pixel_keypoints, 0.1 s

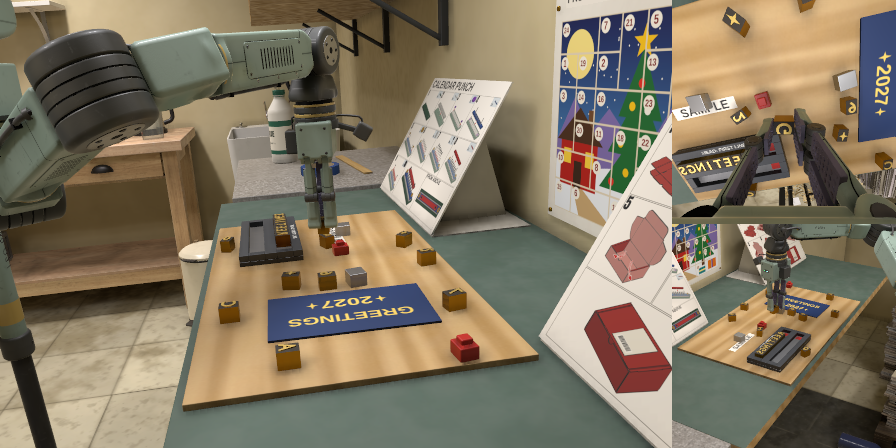R -20 -17 869, 7 96 28, -8 29 -95, 25. Camera 1177, -7 -96 -28

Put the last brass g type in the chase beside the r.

R465371515478477509465487521
